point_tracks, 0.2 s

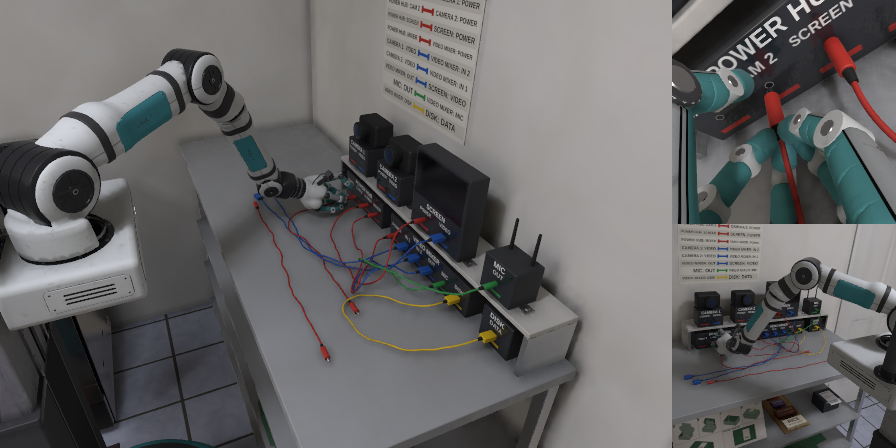R 21 -76 1463, 81 16 57, -40 86 33, 30, tips 0 -44 147, 6 -1 145, 7 11 149, -7 10 148, -12 -1 148. Base. Camera 755, 0 -85 -53
0: (308.5, 190.1, 1.395)
1: (345.3, 190.6, 1.455)
2: (338.6, 205.1, 1.472)
3: (0.000, -0.044, 0.147)
4: (0.006, -0.001, 0.145)
5: (0.007, 0.011, 0.149)
6: (-0.007, 0.010, 0.148)
7: (-0.012, -0.001, 0.148)
base: (0.000, 0.000, 0.000)

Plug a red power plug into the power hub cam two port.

0: (310.5, 189.9, 1.397)
1: (346.1, 192.6, 1.460)
2: (341.4, 202.6, 1.471)
4: (-0.009, 0.004, 0.133)
5: (0.005, 0.007, 0.147)
6: (-0.005, 0.007, 0.147)
7: (0.000, 0.001, 0.141)
